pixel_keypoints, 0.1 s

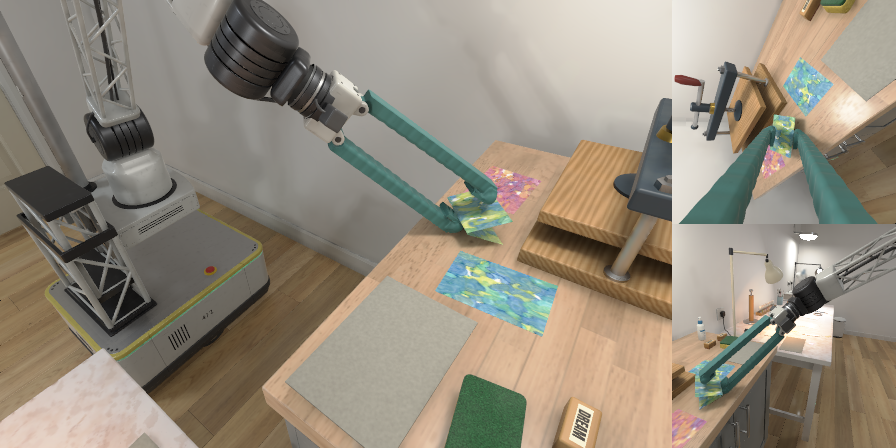R 218 -34 647, 79 45 42, -61 66 44, 46. Camera 1271, -4 -79 -61

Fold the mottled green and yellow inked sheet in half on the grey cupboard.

R568414497635444493602489500
